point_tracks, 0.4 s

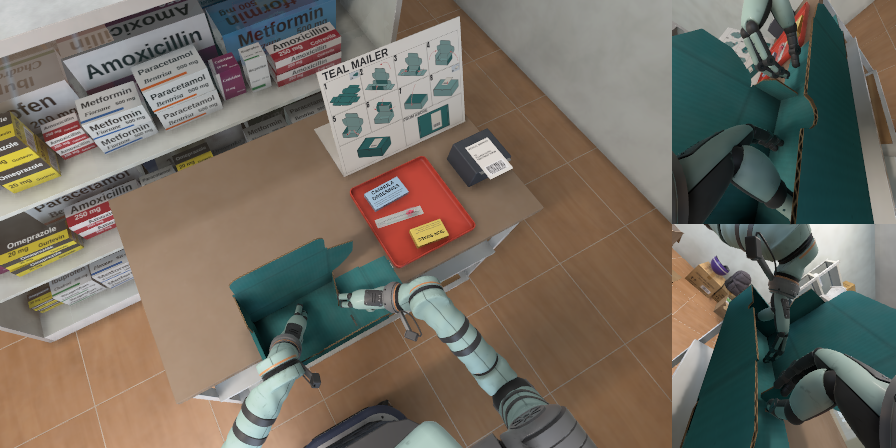R 34 188 961, -34 24 91, -94 -19 -30, 13, tips 13 26 104, 18 53 105, 4 52 105. L -97 257 971, -16 35 92, -26 89 -39, 81, tips 12 11 103, 18 -89 104, 4 -92 105. Base. Camera 1719, 0 -42 -91
0: (370.8, 298.9, 0.852)
1: (356.0, 303.6, 0.966)
2: (342.9, 301.8, 0.956)
3: (0.013, 0.026, 0.104)
4: (0.018, 0.053, 0.105)
5: (0.004, 0.052, 0.105)
10: (298.4, 324.4, 0.860)
11: (288.0, 352.0, 0.951)
12: (300.4, 310.3, 0.990)
13: (0.012, 0.011, 0.103)
14: (0.018, -0.089, 0.104)
15: (0.004, -0.092, 0.105)
base: (0.000, 0.000, 0.000)

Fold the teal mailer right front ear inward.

0: (385.0, 278.1, 0.864)
1: (370.8, 289.9, 0.976)
2: (354.0, 287.8, 0.963)
3: (0.012, 0.021, 0.104)
4: (0.018, 0.057, 0.105)
5: (0.004, 0.058, 0.105)
10: (298.0, 325.0, 0.870)
11: (288.2, 351.6, 0.961)
12: (299.6, 312.8, 0.998)
13: (0.019, 0.008, 0.104)
14: (0.019, -0.087, 0.104)
15: (0.003, -0.086, 0.107)
